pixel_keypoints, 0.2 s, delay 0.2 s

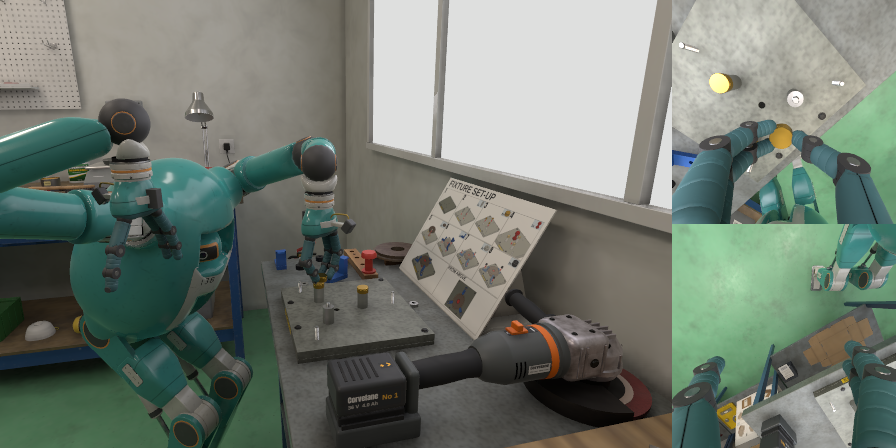R -323 70 709, 1 97 26, 26 -25 93, 126, tips 0 -75 146, 12 74 147, -12 74 147. L -33 106 891, 0 96 27, -61 21 -77, 15, tips 0 16 145, 12 -16 146, -12 -17 146. Base. Camera 455, -1 -97 -26

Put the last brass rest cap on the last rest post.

R300456500277585500336540500 L490503469488590475494585464t500477488i500517493m500518493 B500500500
